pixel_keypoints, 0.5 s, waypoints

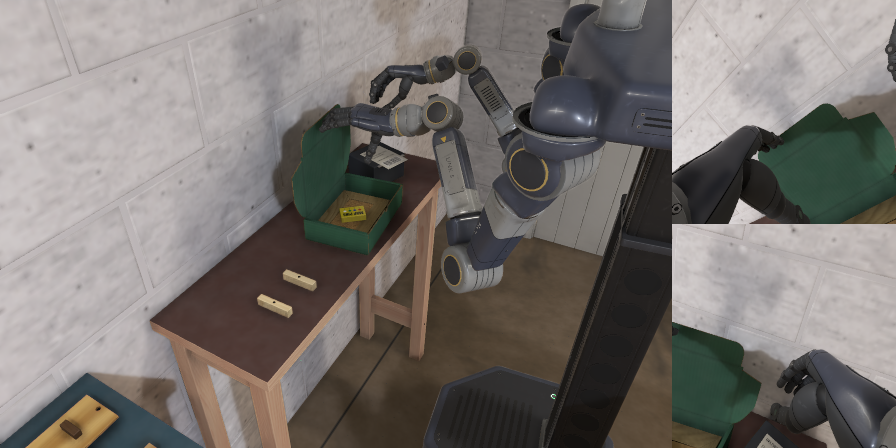R 114 -312 1325, -54 75 38, -77 -63 14, 22, tips 15 28 124, 21 65 125, 4 65 125, -12 66 122, -28 68 109. L 28 -187 1161, -50 53 69, 76 65 5, 96, tips 15 12 123, 21 -104 125, 4 -107 125, -12 -107 122, -28 -105 102. Base. Camera 767, -4 -81 -58

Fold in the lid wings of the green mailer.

R569255506543320501534306501t500500500i500499500m500500500r500500500l500500500 L513313524498388525463332517t500500500i500498499m500500500r500500500l500500501 B500500500
